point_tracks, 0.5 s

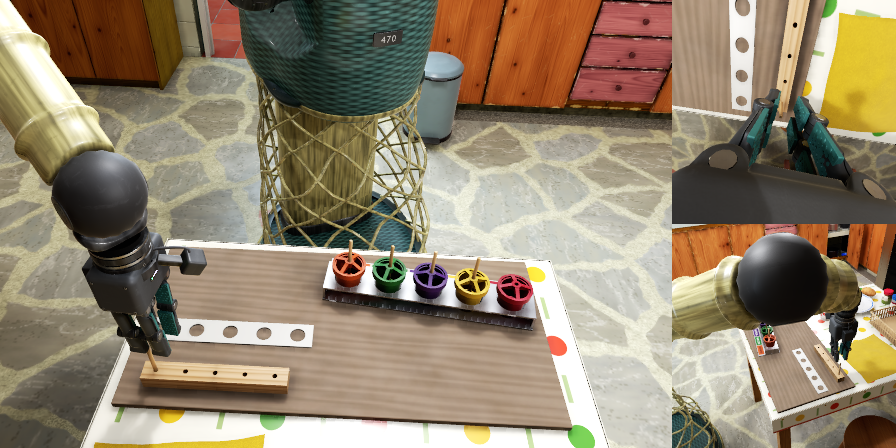R -234 139 687, -1 73 68, -17 67 -72, 21. Camera 1401, 2 -73 -68
0: (129.0, 268.6, 0.605)
1: (159.3, 318.7, 0.702)
2: (146.2, 344.9, 0.672)

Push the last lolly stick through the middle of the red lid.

0: (129.0, 269.9, 0.606)
1: (158.6, 320.0, 0.703)
2: (145.4, 346.1, 0.673)
